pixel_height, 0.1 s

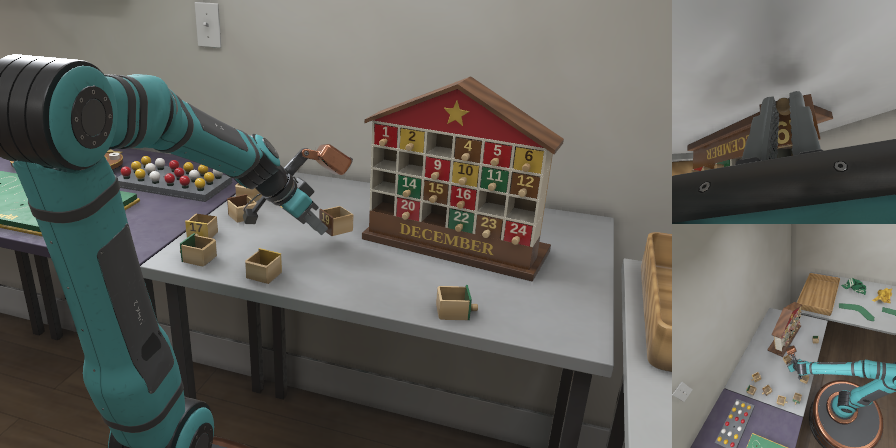R -34 610 1280, 55 77 34, -52 0 85, 13. Base. Camera 671, 0 43 90, 100 -1 0

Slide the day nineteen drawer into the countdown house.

R330224071501477498496 B500500500
